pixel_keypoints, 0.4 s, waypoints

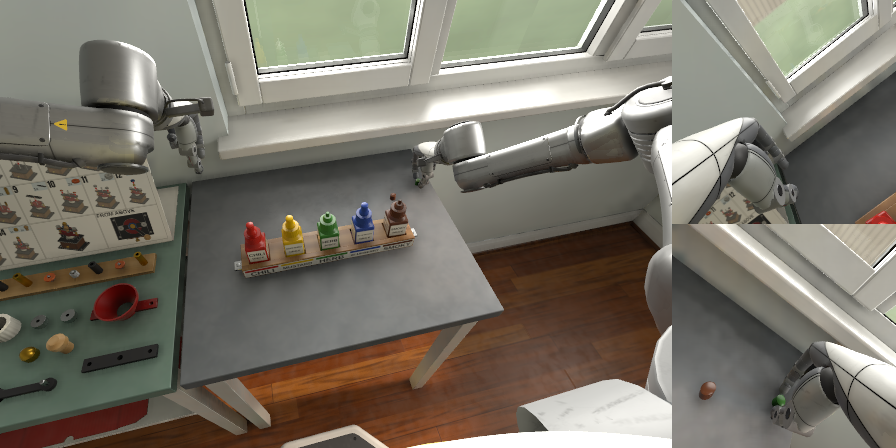R 231 -125 920, 0 62 78, -22 -76 61, 9, tips 16 33 134, 16 69 135, 7 47 80, -11 44 71. L -256 -122 617, 1 63 78, 18 76 -62, 13, tips 15 -30 134, 16 -71 135, 7 -47 80, -11 -43 71. Base. Head -13 51. Camera 657, 0 -63 -78

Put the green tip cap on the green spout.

R590380500582435503579429498t500502501i500497501m500500501r500500500 L338313501362409504364394498t500500500i500500500m500500500r500500500 B500500500
